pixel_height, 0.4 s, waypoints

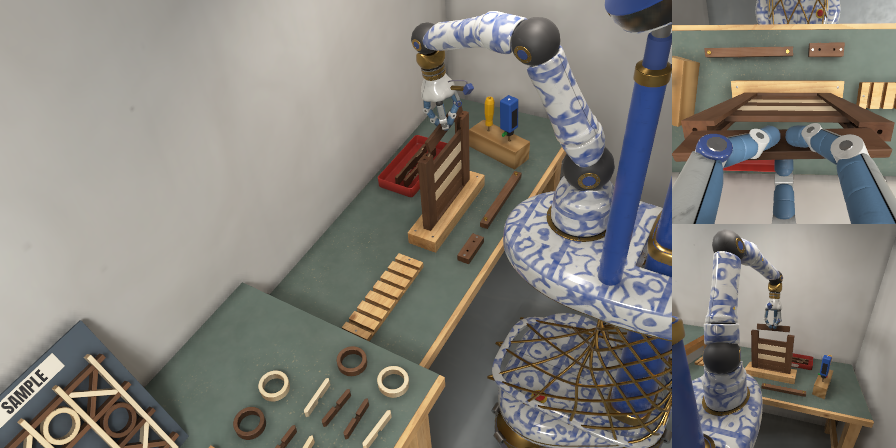R 133 1057 1439, 14 99 -6, -90 10 -43, 11, tips 0 -13 146, 10 5 145, -14 8 147. Base. Camera 1395, -11 69 72, 99 15 0

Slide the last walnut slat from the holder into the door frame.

R444127323501501499489t500501500i498501500m505497497 B500500500
